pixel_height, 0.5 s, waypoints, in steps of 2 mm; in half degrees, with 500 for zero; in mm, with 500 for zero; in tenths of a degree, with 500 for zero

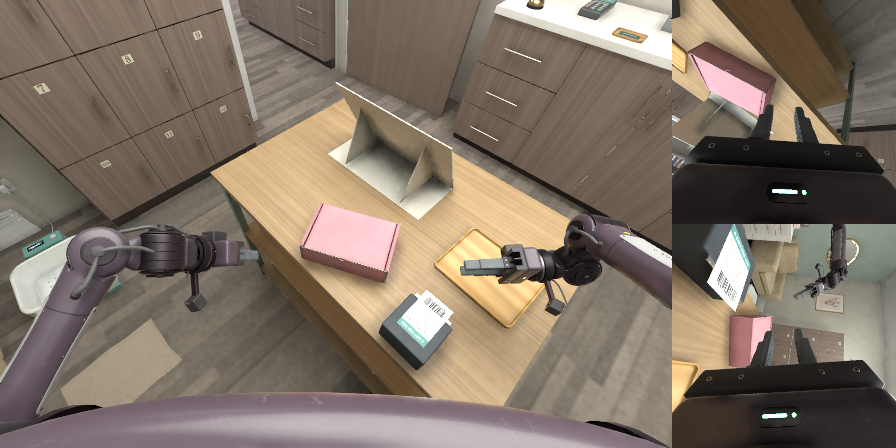R 286 583 296, -99 16 4, -16 -97 -17, 30. L -202 589 329, 38 82 43, -93 36 13, 30. Base. Camera 1565, 0 82 58, 100 0 0

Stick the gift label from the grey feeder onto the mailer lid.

R449291444499500500500 L245255488 B500500500
